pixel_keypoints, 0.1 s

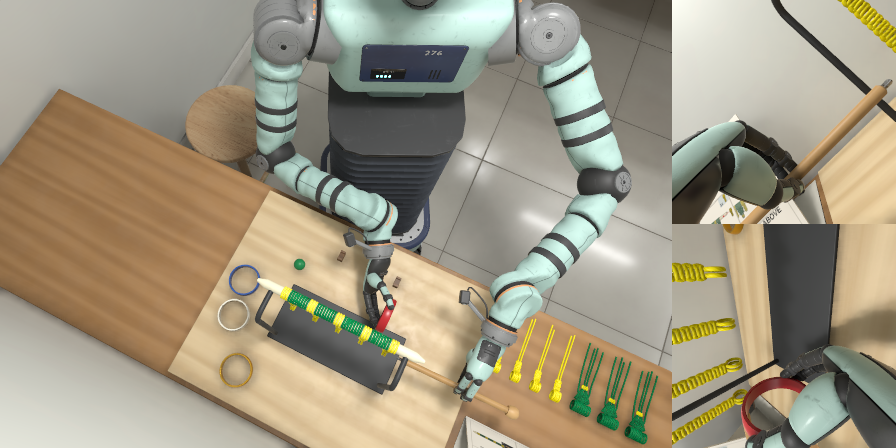R 96 181 961, 29 79 -54, -25 61 76, 65, tips 13 1 104, 18 78 105, 3 80 105. L 238 307 908, -24 73 64, 35 -55 76, 7, tips 13 -31 104, 18 -50 106, 4 -51 105. Base. Camera 1895, 0 -30 -95

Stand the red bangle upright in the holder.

R526561498552623504540647493t501512500i500492501m500496500 L649686500622732498620744503t501485494i498509497m500505498 B500500500
